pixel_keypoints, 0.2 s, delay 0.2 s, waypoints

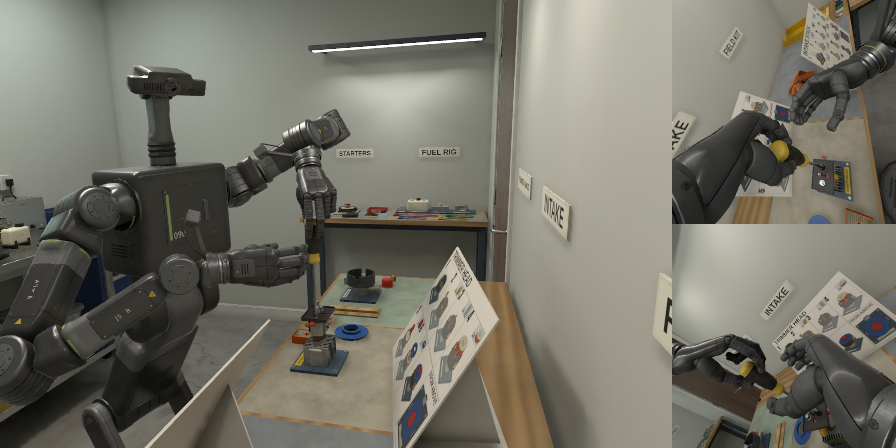R -100 51 956, 51 -17 84, 86 7 -51, 60, tips 15 9 124, 21 85 126, 4 84 125, -12 85 121, -28 87 109. L -55 13 1008, 3 98 20, -31 -19 93, 22, tips 15 -29 124, 24 -65 125, 5 -66 125, -10 -41 61, -21 -40 55. Base. Camera 1420, -3 -98 -20

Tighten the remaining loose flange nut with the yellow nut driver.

R413556502435533503469538499t500500500i500500500m500501500r500500500l500500500 L473425501478505494473509508t502479493i499510497m500510496r500499496l500499497 B500500499
